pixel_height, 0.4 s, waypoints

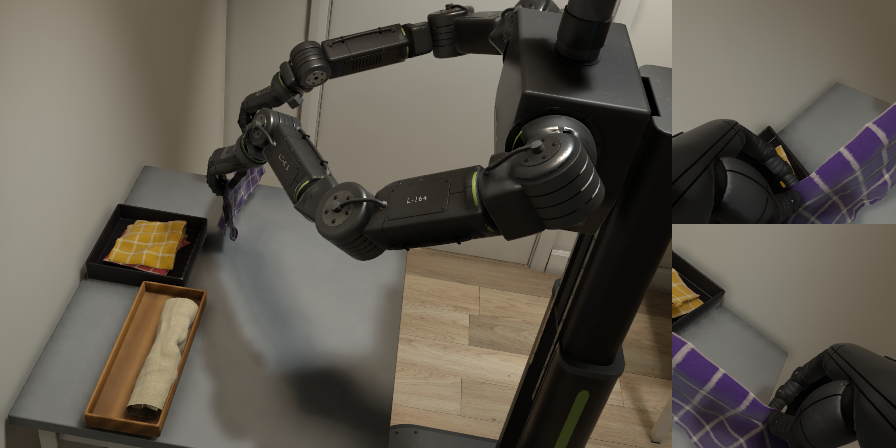R -66 962 1447, -1 100 -7, -98 0 20, 0, tips 14 39 102, 18 49 105, 3 46 104, -11 44 102, -23 45 92. L -101 963 1278, 5 99 16, 96 -1 -28, 0, tips 13 -37 102, 18 -48 104, 3 -48 104, -11 -45 102, -23 -47 92. Base. Camera 1111, 7 63 77, 99 -11 0

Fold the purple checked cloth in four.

R252133131501501500500t501513494i499490497m500498499r500500500l500500500 L226179130502502500500t501487494i499508498m500504499r500500500l500500500
